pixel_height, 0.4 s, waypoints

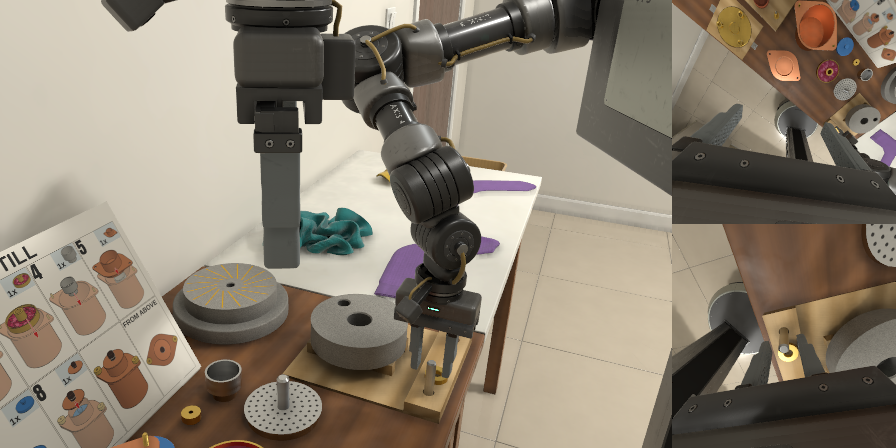R 152 551 733, 0 100 0, -92 0 40, 36. L -33 163 385, 0 100 0, -7 0 100, 110. Base. Camera 626, 1 41 91, 100 -2 0

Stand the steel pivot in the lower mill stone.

R430370061499500500500 L282207463 B500500500
